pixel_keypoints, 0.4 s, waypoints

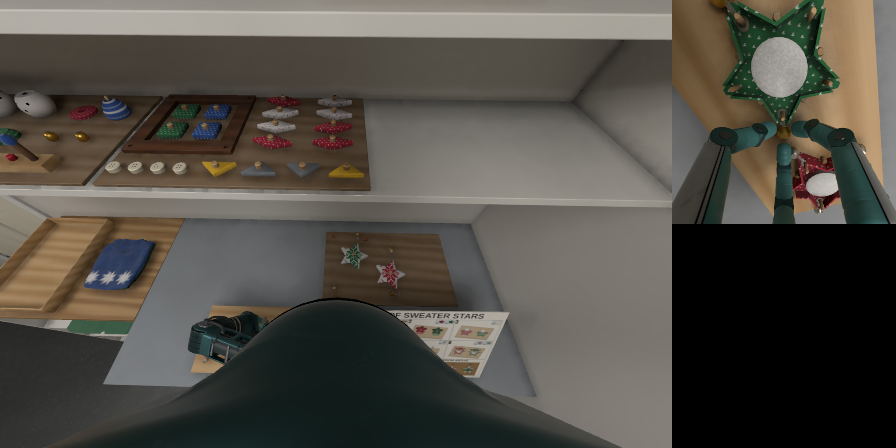R -289 390 801, 0 57 82, -79 50 -35, 22, tips 0 -19 152, 16 9 152, -17 10 152. Base. Camera 922, 0 -56 -83

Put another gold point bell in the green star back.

R414640439430642454416657447t500499500i501501500m500500500 B500500500
